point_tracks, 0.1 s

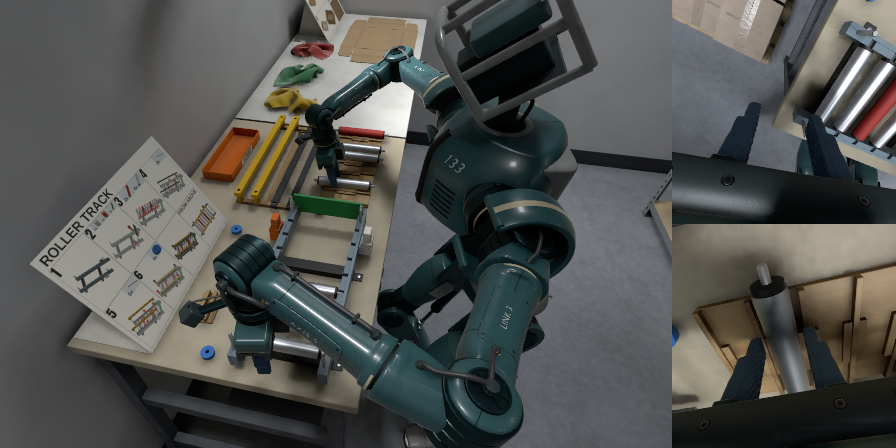R -2 -139 1287, 21 72 66, 18 -69 70, 38. L -110 200 669, 0 71 70, -1 -70 71, 45. Base. Camera 843, 0 -71 -70
0: (325.6, 143.6, 1.208)
1: (332.6, 183.0, 1.267)
2: (336.1, 171.3, 1.308)
10: (254.4, 305.9, 0.585)
11: (267.0, 331.7, 0.692)
12: (262.5, 369.4, 0.646)
base: (0.000, 0.000, 0.000)

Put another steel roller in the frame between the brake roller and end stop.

0: (326.0, 145.4, 1.212)
1: (333.0, 184.6, 1.271)
2: (336.4, 172.8, 1.312)
10: (254.5, 305.7, 0.585)
11: (267.1, 331.5, 0.692)
12: (262.5, 369.1, 0.646)
